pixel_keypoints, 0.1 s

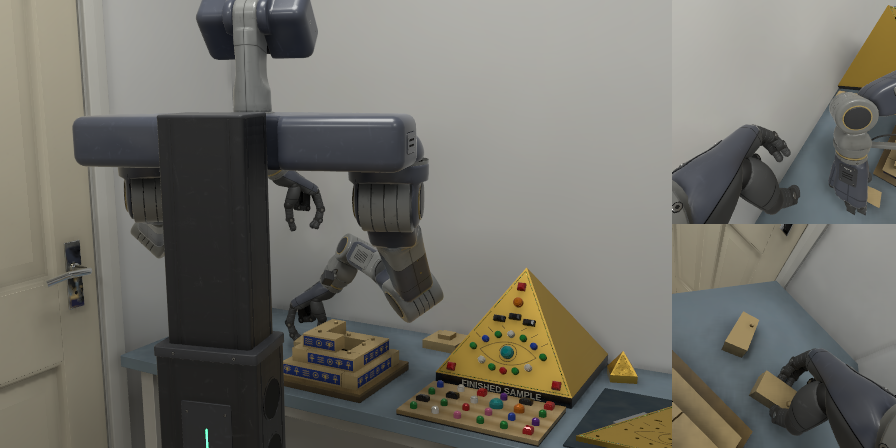R -67 263 1873, 2 98 18, -94 -5 34, 31, tips 15 24 124, 23 70 125, 6 70 125, -10 40 64, -21 39 58. L -75 0 1897, 1 98 18, -85 11 -52, 42, tips 15 -18 124, 24 -75 125, 7 -75 125, -10 -40 66, -21 -39 59. Base. Camera 1423, -2 -98 -18

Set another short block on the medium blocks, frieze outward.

R469593500478668502463666499t503529490i499486496m499487495r500500497l501500498 L466423500t500500500i500500500m500500500r500500500l500499499
